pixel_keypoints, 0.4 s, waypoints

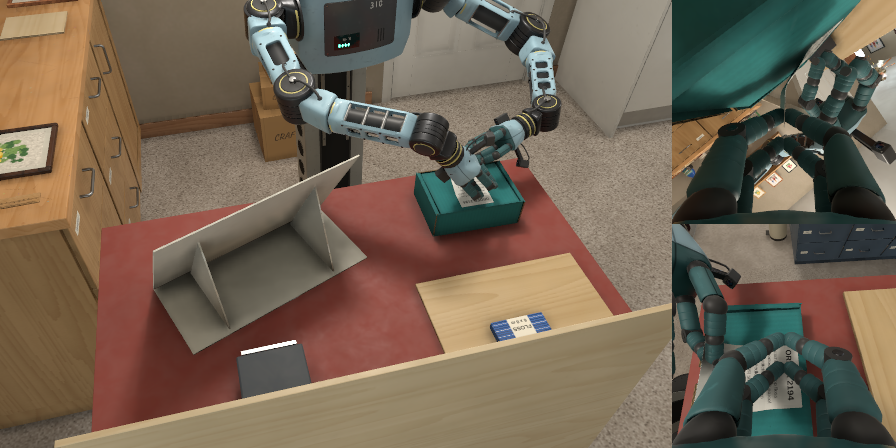R 330 -83 1280, 66 43 62, 18 71 -68, 0, tips 18 -6 130, 19 7 131, -19 7 130, -19 -6 130. L 312 -156 1327, -85 49 -21, 28 8 -96, 0, tips 19 6 130, 19 -5 130, -19 -5 131, -19 5 131. Base. Camera 975, 0 -69 -72

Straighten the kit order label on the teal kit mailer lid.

R620410510646446509649455509t500502499i500497498m500496499r500504499 L674362500637397498631398503t500490495i501520488m500522487r500479487 B500500500
